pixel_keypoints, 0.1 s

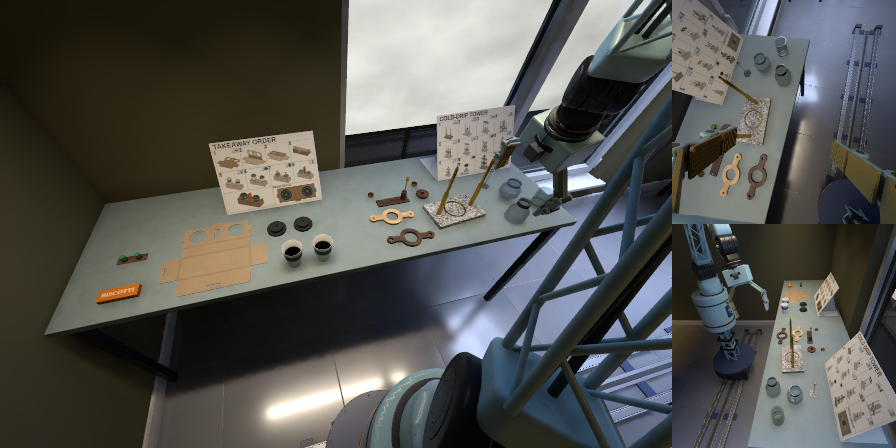R 532 -105 778, 17 42 89, 34 82 -46, 166. Base. Camera 847, 0 -66 -75

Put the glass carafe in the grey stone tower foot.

R703414543666423524704474554
